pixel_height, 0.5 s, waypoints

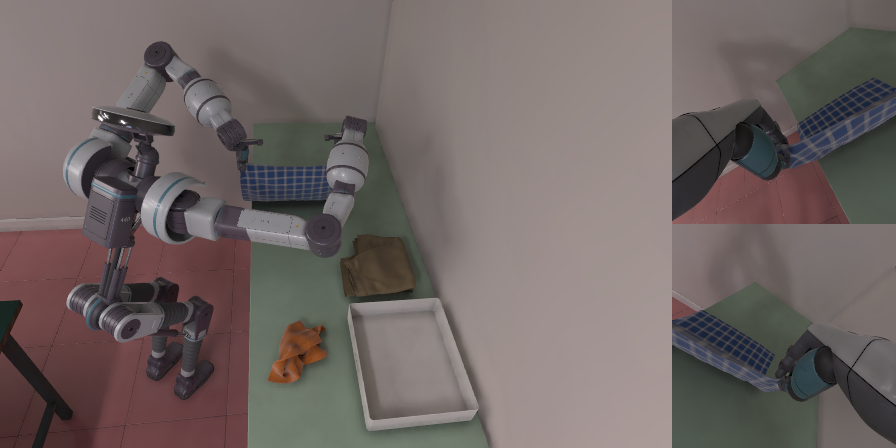R 84 1069 1512, 1 100 -1, -13 2 99, 0, tips 19 53 151, 31 66 153, 6 67 154. L -311 1085 1460, 0 100 -3, 13 -3 -99, 0, tips 21 -51 151, 29 -67 154, 6 -66 152. Base. Camera 1371, 4 69 73, 100 -6 0

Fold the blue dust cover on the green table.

R340174264495500500500t506518493i499488495m501493497 L243180248495500500500t503483493i500513495m500504498 B500500500
